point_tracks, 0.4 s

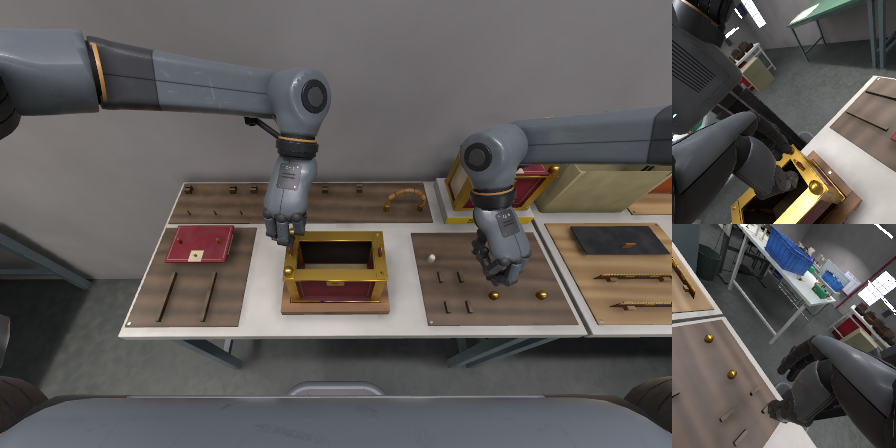R 295 73 535, -1 57 82, 37 76 -53, 39, tips 17 19 123, 26 74 125, 6 74 125, -13 40 66. L -89 4 509, 0 56 83, 19 -81 55, 26, tips 17 -26 123, 25 -68 125, 6 -68 125, -13 -40 66. Base. Head 0 55. Camera 1405, 0 -57 -82
0: (521.1, 225.7, 0.437)
1: (476.9, 248.4, 0.551)
2: (496.9, 273.6, 0.520)
3: (0.017, 0.019, 0.123)
4: (0.026, 0.074, 0.125)
5: (0.006, 0.074, 0.125)
6: (-0.013, 0.040, 0.066)
10: (275.5, 180.1, 0.410)
11: (290.6, 215.1, 0.522)
12: (283.3, 235.4, 0.496)
13: (0.017, -0.026, 0.123)
14: (0.025, -0.068, 0.125)
15: (0.006, -0.068, 0.125)
16: (-0.013, -0.040, 0.066)
base: (0.000, 0.000, 0.000)
head: (-0.001, 0.960)

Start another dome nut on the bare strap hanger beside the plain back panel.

0: (533.6, 242.6, 0.469)
1: (485.2, 265.1, 0.577)
2: (514.0, 280.8, 0.557)
4: (0.026, 0.075, 0.125)
10: (275.2, 185.4, 0.410)
11: (283.8, 219.8, 0.521)
12: (289.9, 239.4, 0.497)
13: (0.017, -0.026, 0.124)
16: (-0.013, -0.040, 0.067)
head: (0.001, 0.960)
